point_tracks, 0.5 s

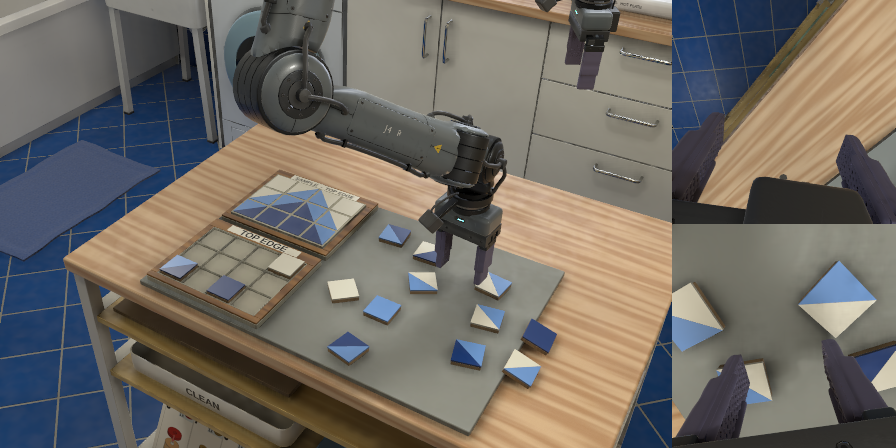R 204 68 1249, 0 81 59, -78 -36 50, 60. L 442 -280 1395, 0 81 59, -4 59 -81, 94. Base. Camera 849, 0 -81 -59
0: (467.9, 204.3, 1.178)
1: (482.4, 274.9, 1.228)
2: (439.7, 255.7, 1.269)
10: (591.7, 4.3, 1.324)
11: (585.7, 82.7, 1.349)
12: (572.0, 55.8, 1.441)
base: (0.000, 0.000, 0.000)

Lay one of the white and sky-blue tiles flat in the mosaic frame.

0: (503.6, 208.1, 1.178)
1: (516.6, 278.6, 1.228)
2: (472.9, 259.1, 1.269)
